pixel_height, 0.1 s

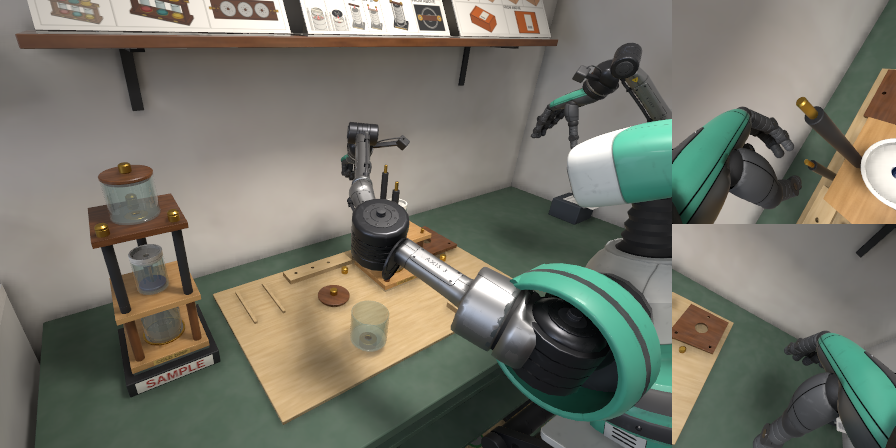R 572 246 974, 1 100 0, -37 0 93, 96, tips 15 -12 123, 21 106 124, 4 106 125, -13 107 122, -28 104 102. L 78 407 996, 0 100 7, 3 7 -100, 30, tips 15 -25 124, 24 -69 125, 7 -69 125, -10 -40 66, -21 -39 60. Base. Camera 660, 1 46 89, 100 -2 0

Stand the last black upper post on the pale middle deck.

R553138414t500500500 L358198216500513499501t500500500i500500500m500500500r500500499l500500500 B500500500
